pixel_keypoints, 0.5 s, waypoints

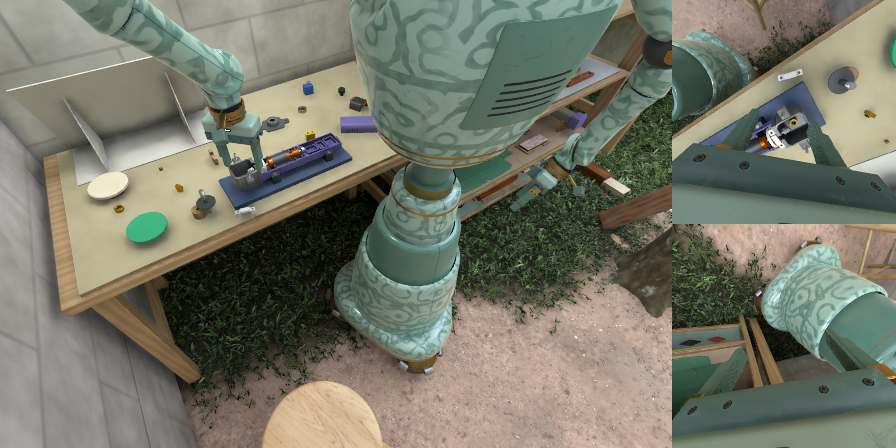R 565 -75 1045, -45 60 66, -56 39 -73, 110. L -216 -142 782, 1 63 78, -98 -16 14, 68. Base. Camera 1408, -1 -64 -77

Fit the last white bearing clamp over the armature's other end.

R713422500 L387374490381444474420433507
